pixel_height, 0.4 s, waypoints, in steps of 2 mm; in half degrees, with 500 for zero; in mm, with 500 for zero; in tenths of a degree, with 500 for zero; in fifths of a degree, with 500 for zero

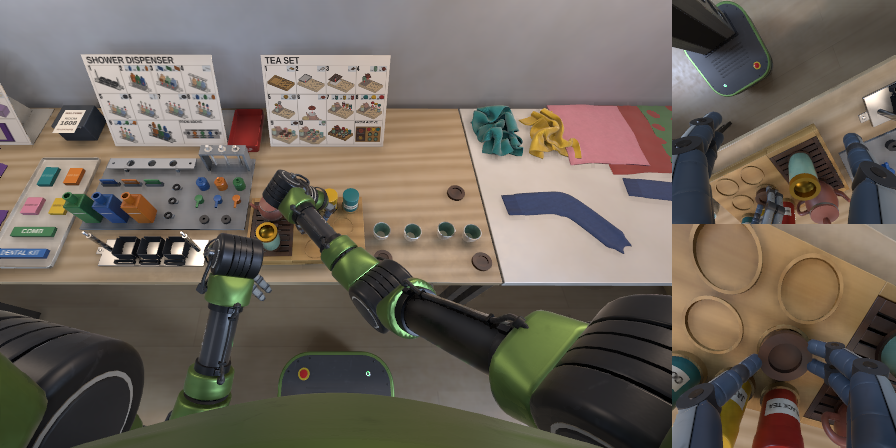R -63 834 446, 0 100 0, -89 0 -46, 47, tips 0 -32 145, 12 33 147, -12 32 146. L -231 728 243, 0 100 0, -82 0 57, 126, tips 0 75 145, 12 -74 146, -12 -74 146. Base. Head 0 62. Camera 1694, 0 88 47, 100 0 0

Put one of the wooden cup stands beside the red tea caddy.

R315223427501498500485t500523493i500480495m500482496 L240275483500499500500t500501500i500500500m500500500 B500500500 E496497
